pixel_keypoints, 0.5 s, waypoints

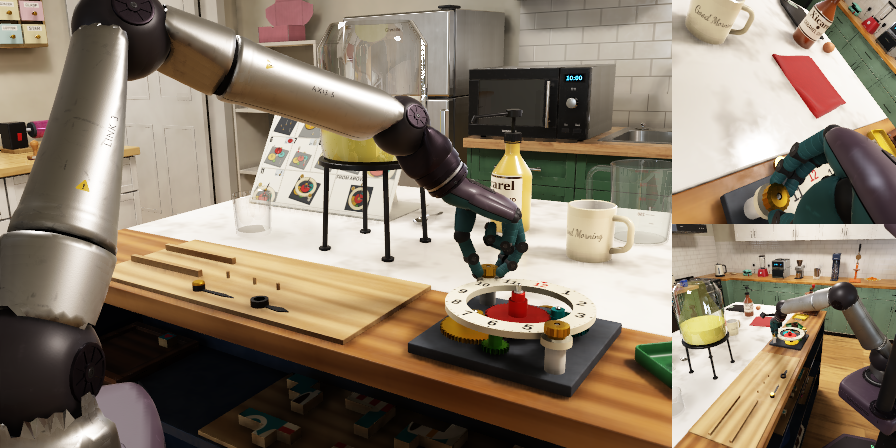R 213 59 903, 9 96 25, 99 -10 3, 16, tips 11 29 123, 23 61 125, 6 59 125, -10 43 56, -22 41 51. Base. Camera 359, -3 -97 -25

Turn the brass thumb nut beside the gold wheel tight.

R648408495630539496673533496t502488500i501512500m500515500r501498503l501498502 B500500500
